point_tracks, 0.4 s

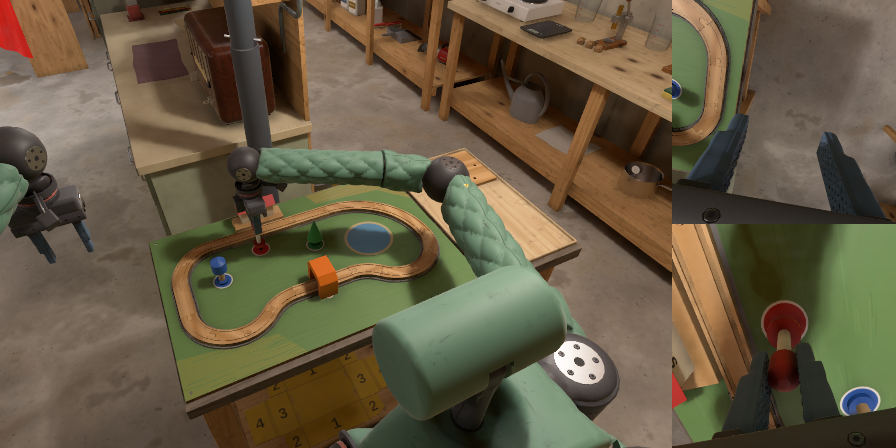R -220 7 1269, 2 73 68, 41 61 -67, 20. L -490 48 845, 2 73 68, -91 30 -30, 54. Base. Camera 965, -2 -73 -68
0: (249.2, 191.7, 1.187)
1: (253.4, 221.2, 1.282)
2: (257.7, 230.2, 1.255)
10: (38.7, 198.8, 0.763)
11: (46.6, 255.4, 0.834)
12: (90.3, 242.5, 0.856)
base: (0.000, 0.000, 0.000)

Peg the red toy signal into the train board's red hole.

0: (250.0, 191.5, 1.187)
1: (254.7, 222.2, 1.278)
2: (257.7, 228.6, 1.259)
10: (38.6, 198.8, 0.763)
11: (46.6, 255.5, 0.834)
12: (90.2, 242.6, 0.856)
